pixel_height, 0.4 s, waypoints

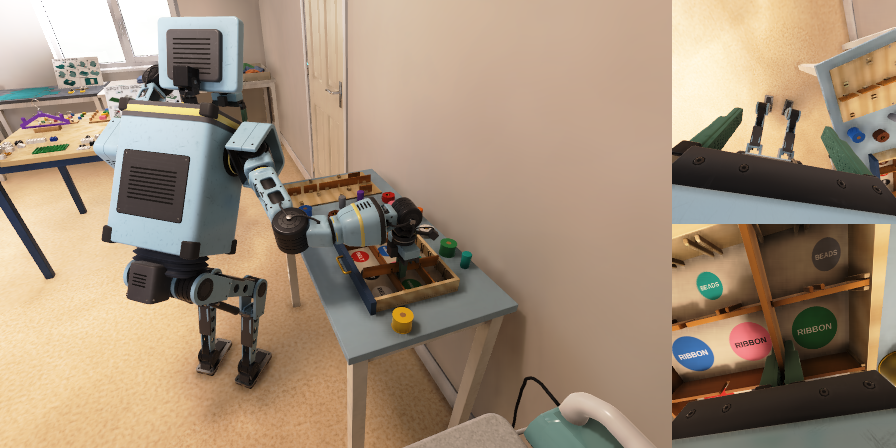R 182 700 806, 2 100 1, 30 0 -95, 5. L -431 417 1411, 0 100 0, 95 0 -30, 110. Base. Camera 720, -1 54 84, 100 2 0

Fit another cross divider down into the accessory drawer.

R400267035502500493496 L231122303 B500500500
